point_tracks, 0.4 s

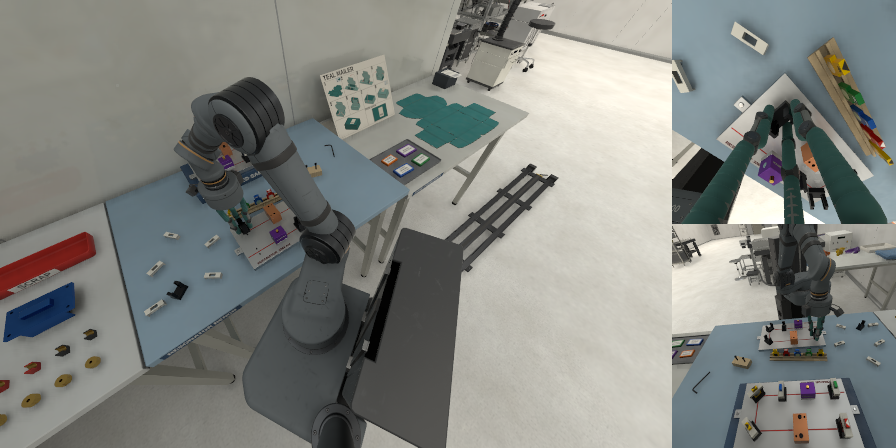R -315 4 754, 0 58 81, -62 -64 46, 31. Base. Camera 664, 0 -58 -81
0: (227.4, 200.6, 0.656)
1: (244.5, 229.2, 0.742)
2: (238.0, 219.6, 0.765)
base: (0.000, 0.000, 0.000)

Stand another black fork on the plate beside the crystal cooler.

0: (228.0, 202.1, 0.659)
1: (244.3, 229.7, 0.746)
2: (238.9, 221.4, 0.766)
